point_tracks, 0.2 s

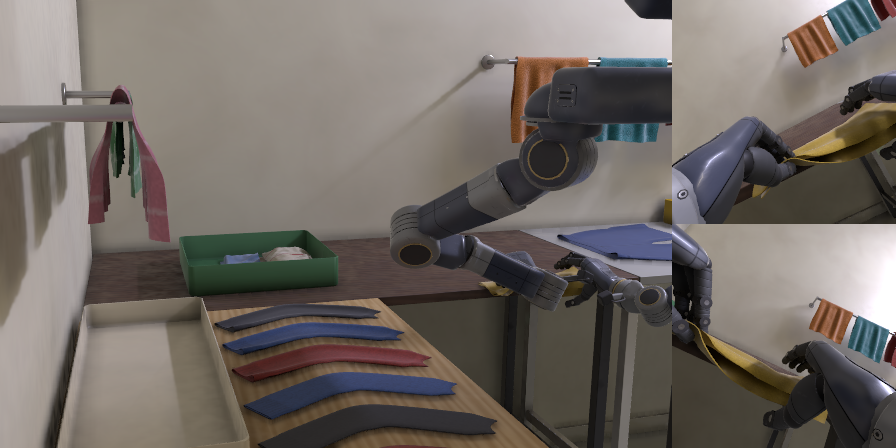R 544 143 1773, -49 36 79, -13 -93 34, 78, tips 15 0 125, 21 93 126, 4 93 125, -12 93 122, -28 95 107. L 411 134 1701, 3 50 86, 18 85 -50, 0, tips 16 -35 125, 23 -50 126, 4 -49 126, -13 -47 122, -28 -49 109. Base. Camera 468, 0 -98 -19
0: (603.5, 267.1, 1.678)
1: (569.3, 303.1, 1.756)
2: (559.4, 263.7, 1.790)
3: (0.015, 0.000, 0.125)
4: (0.021, 0.093, 0.126)
5: (0.004, 0.093, 0.125)
6: (-0.012, 0.093, 0.122)
7: (-0.028, 0.095, 0.107)
10: (525.9, 257.5, 1.598)
11: (516.9, 285.8, 1.696)
12: (514.2, 278.0, 1.706)
13: (0.016, -0.035, 0.125)
14: (0.023, -0.050, 0.126)
15: (0.004, -0.049, 0.126)
16: (-0.013, -0.047, 0.122)
17: (-0.028, -0.049, 0.109)
base: (0.000, 0.000, 0.000)

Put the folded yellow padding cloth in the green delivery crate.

0: (603.7, 264.8, 1.676)
1: (569.5, 301.1, 1.754)
2: (559.5, 261.6, 1.788)
3: (0.015, 0.001, 0.125)
5: (0.004, 0.094, 0.125)
7: (-0.027, 0.095, 0.107)
10: (525.9, 257.3, 1.598)
11: (516.9, 285.6, 1.696)
12: (514.2, 277.8, 1.706)
13: (0.017, -0.058, 0.117)
14: (0.020, -0.038, 0.121)
15: (0.005, -0.044, 0.123)
16: (-0.013, -0.048, 0.122)
17: (-0.027, -0.049, 0.109)
